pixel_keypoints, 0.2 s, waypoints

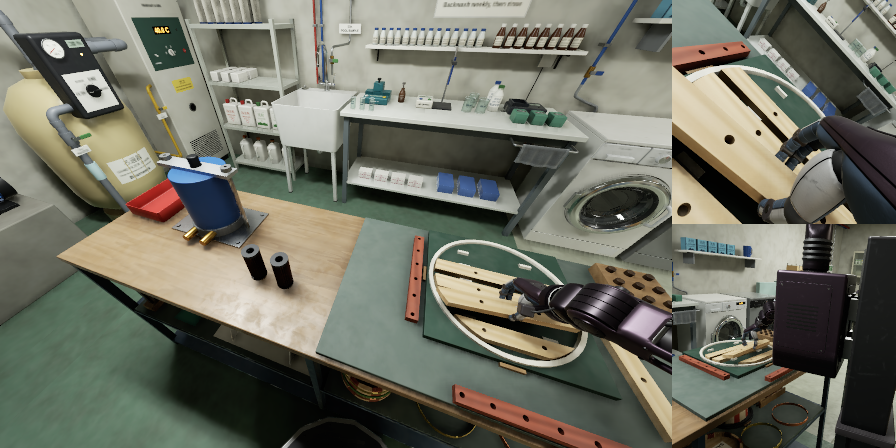R 403 192 521, 0 73 68, 23 -66 72, 35, tips 12 14 104, 19 62 105, 5 62 106, -9 36 47, -18 35 43. Base. Head 6 43. Camera 582, 0 -73 -68

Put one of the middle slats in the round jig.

R708585508678639518674615496t501516497i499492499m500491498r500500500l500500500 B500500500
